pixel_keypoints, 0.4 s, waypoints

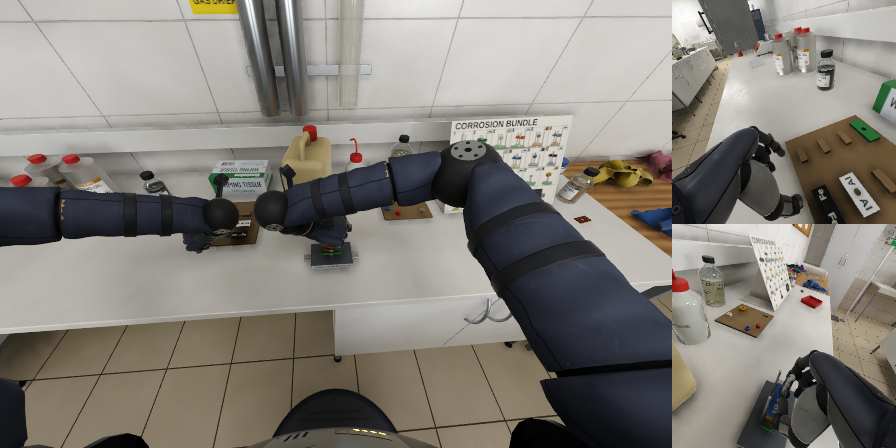R -13 27 597, -2 36 93, 100 -6 5, 5, tips 17 32 106, 18 61 108, 6 43 67, -10 42 60, -22 41 55. L -351 39 647, -3 33 94, 100 -6 6, 39, tips 15 -10 124, 15 -83 125, 6 -44 74, -10 -40 66, -21 -39 59. Base. Camera 560, 0 -68 -73

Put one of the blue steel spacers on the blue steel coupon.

R495495524492520520498519519t500501499i500498499m500500500r500500500l500500500 L354498500387518500370520501t500500500i500500500m500500500r500500500l501500499 B500500500
